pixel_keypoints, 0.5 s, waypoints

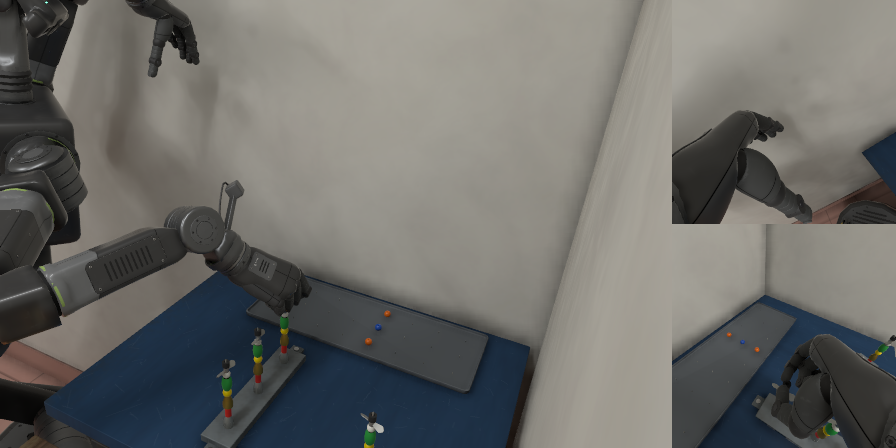R -88 126 933, 7 58 81, 96 17 -20, 0, tips 18 35 106, 19 55 108, 7 44 67, -10 41 59, -22 40 54. L -315 -311 1059, -11 84 53, -44 44 -78, 96, tips 15 12 123, 21 -106 124, 4 -106 125, -13 -107 122, -28 -104 102. Base. Camera 693, 6 -89 -45

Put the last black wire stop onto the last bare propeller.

R439560507446612506454615507t500502499i501497498m500500501r500500500l500500500 L335164500318271500357252500 B500500500
